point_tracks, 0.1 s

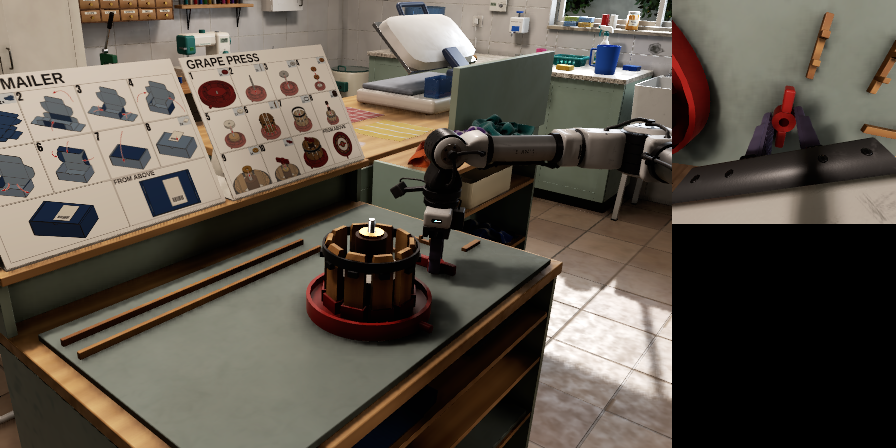R 191 74 1167, -2 93 37, 26 -35 90, 29. Base. Camera 1412, 2 -93 -37
0: (439.8, 202.8, 1.122)
1: (433.0, 267.0, 1.145)
2: (435.9, 256.5, 1.189)
base: (0.000, 0.000, 0.000)

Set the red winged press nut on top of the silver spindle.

0: (439.8, 202.8, 1.122)
1: (433.9, 263.8, 1.158)
2: (435.1, 259.5, 1.176)
